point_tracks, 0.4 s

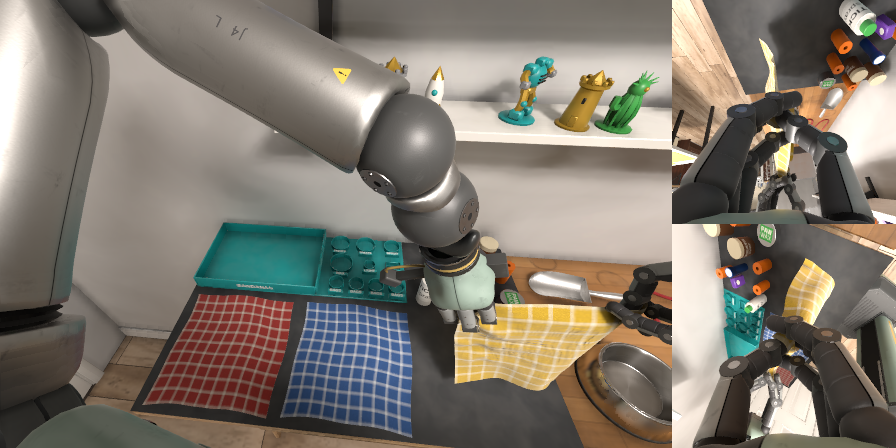R 385 109 376, -25 40 88, 24 91 -34, 0, tips 0 -1 143, 23 -8 143, 0 12 150, -23 -6 143. L 199 123 424, 46 60 66, 19 -79 58, 0, tips 0 0 143, 23 8 142, 0 -14 150, -23 8 143. Base. Camera 650, 0 -72 -69
0: (779.0, 288.3, 0.270)
1: (626.6, 299.0, 0.379)
2: (635.6, 314.5, 0.373)
3: (0.000, -0.001, 0.143)
4: (0.023, -0.008, 0.143)
5: (0.000, 0.012, 0.150)
6: (-0.023, -0.006, 0.143)
10: (454.9, 265.6, 0.346)
11: (470.0, 300.1, 0.430)
12: (471.1, 313.2, 0.418)
13: (0.000, 0.000, 0.143)
14: (0.023, 0.008, 0.142)
15: (0.000, -0.014, 0.150)
16: (-0.023, 0.008, 0.143)
base: (0.000, 0.000, 0.000)

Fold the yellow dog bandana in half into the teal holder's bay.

0: (772.7, 287.8, 0.274)
1: (626.4, 298.6, 0.385)
2: (633.1, 314.4, 0.376)
3: (0.000, 0.011, 0.136)
5: (0.000, -0.006, 0.142)
6: (-0.023, -0.005, 0.143)
10: (469.4, 266.5, 0.320)
11: (469.5, 293.3, 0.418)
12: (471.7, 307.2, 0.407)
13: (0.000, -0.012, 0.137)
14: (0.023, 0.008, 0.143)
15: (0.000, 0.004, 0.142)
16: (-0.023, 0.008, 0.142)
